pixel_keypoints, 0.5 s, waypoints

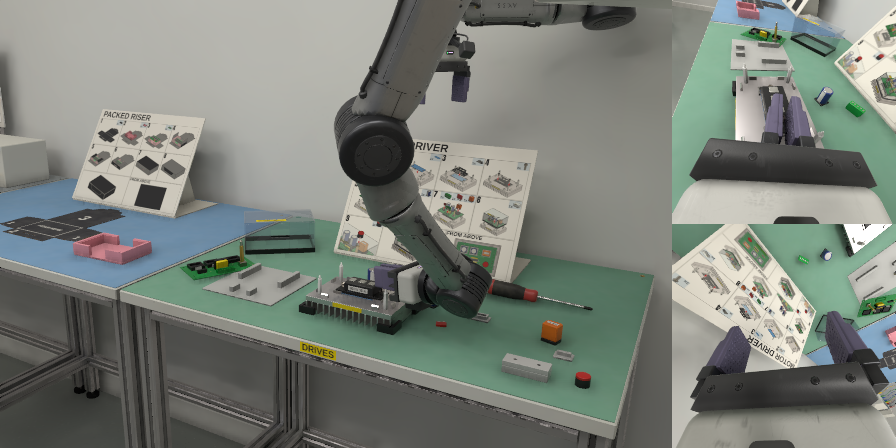R 208 -257 1314, -1 96 28, -87 13 -48, 94. L 88 94 1188, -70 -7 71, 70 -19 68, 8. Base. Camera 1349, 1 -96 -28

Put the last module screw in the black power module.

R604217500 L600596503551581500543584505 B500500500
